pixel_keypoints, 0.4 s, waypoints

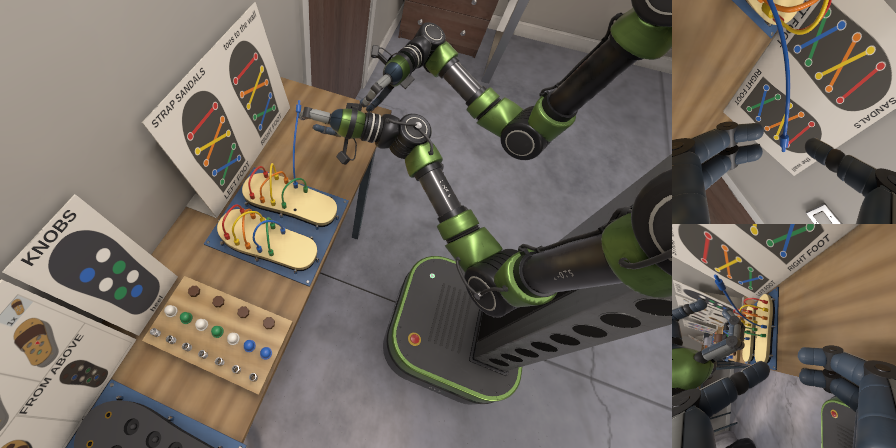R 69 -296 892, -69 68 24, 13 -21 97, 27, tips 0 -22 129, 12 22 131, -12 22 130. L -65 -240 805, -82 -24 52, -53 -1 -85, 40, tips 0 29 129, 12 -28 130, -12 -28 130. Base. Camera 1586, 3 -49 -87

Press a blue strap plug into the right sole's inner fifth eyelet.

R560269500525323496526327504t500500500i500500500m500500500 L515350500462337496479349503t500500500i500500500m500500500 B500500500
